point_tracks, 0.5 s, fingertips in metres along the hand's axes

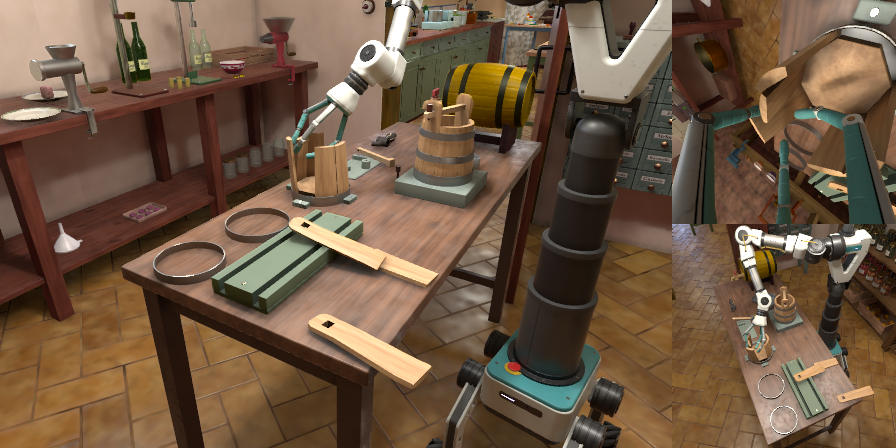R -91 -195 1243, -65 74 19, 56 63 -54, 56, tips 0 -38 199, 22 12 197, -34 20 200. Base. Camera 517, 0 -89 -45
0: (330.0, 113.0, 1.220)
1: (293.1, 140.9, 1.264)
2: (308.0, 156.8, 1.223)
3 thumb: (0.000, -0.038, 0.199)
4 index: (0.022, 0.012, 0.197)
5 middle: (-0.034, 0.020, 0.200)
base: (0.000, 0.000, 0.000)

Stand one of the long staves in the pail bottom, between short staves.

0: (329.0, 107.2, 1.213)
1: (290.7, 134.2, 1.259)
2: (308.1, 152.6, 1.212)
3 thumb: (0.000, -0.041, 0.199)
4 index: (0.034, 0.019, 0.199)
5 middle: (-0.035, 0.020, 0.200)
